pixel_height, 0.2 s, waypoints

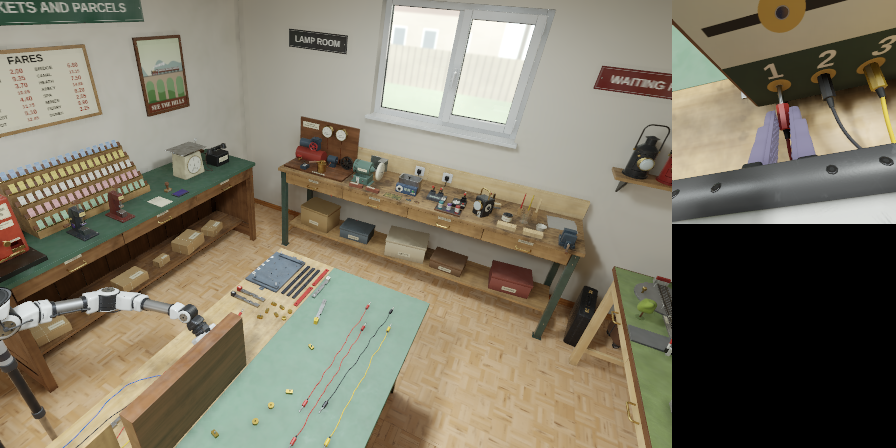R -422 1373 1117, 63 70 -33, -46 -1 -89, 14. Base. Camera 1431, 3 52 85, 100 -6 0

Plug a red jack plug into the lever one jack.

R220353058500500500486 B500500500
